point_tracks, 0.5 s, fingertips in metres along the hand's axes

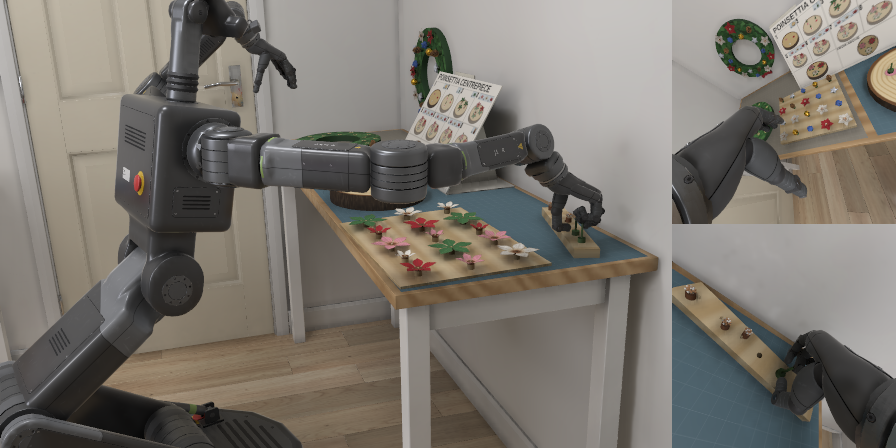R 484 16 1438, 10 95 31, 98 -15 12, 13, tips 17 27 106, 17 67 108, 6 44 74, -10 40 66, -21 40 59. L -171 -387 2017, 5 95 30, -85 20 -48, 96, tips 15 12 123, 21 -106 124, 4 -106 125, -13 -107 122, -28 -104 102. Base. Camera 501, -5 -95 -30
0: (576.1, 173.1, 1.401)
1: (568.3, 232.2, 1.436)
2: (583.9, 229.7, 1.440)
3 thumb: (0.017, 0.027, 0.106)
4 index: (0.017, 0.067, 0.108)
5 middle: (0.006, 0.044, 0.074)
6 ring: (-0.010, 0.040, 0.066)
7 little: (-0.021, 0.040, 0.059)
10: (270.8, 41.7, 1.981)
11: (255.4, 87.8, 1.989)
12: (292.3, 83.5, 2.045)
13 thumb: (0.015, 0.012, 0.123)
14 index: (0.021, -0.106, 0.124)
15 middle: (0.004, -0.106, 0.125)
16 ring: (-0.013, -0.107, 0.122)
17 little: (-0.028, -0.104, 0.102)
base: (0.000, 0.000, 0.000)

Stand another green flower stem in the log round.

0: (575.8, 178.2, 1.403)
1: (568.7, 236.9, 1.438)
2: (583.0, 234.7, 1.442)
3 thumb: (0.018, 0.030, 0.106)
4 index: (0.018, 0.064, 0.107)
5 middle: (0.006, 0.044, 0.075)
10: (270.8, 41.7, 1.981)
11: (255.4, 87.8, 1.989)
12: (292.3, 83.4, 2.045)
